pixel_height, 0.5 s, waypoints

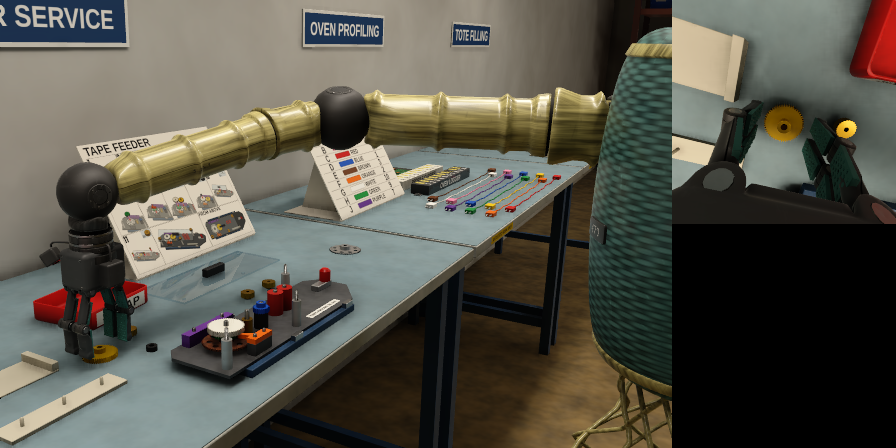R -360 455 1012, 0 100 1, 49 -1 87, 64. Base. Camera 488, 0 25 97, 100 -2 0

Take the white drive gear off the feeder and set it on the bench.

R131301093500500500500 B500500500
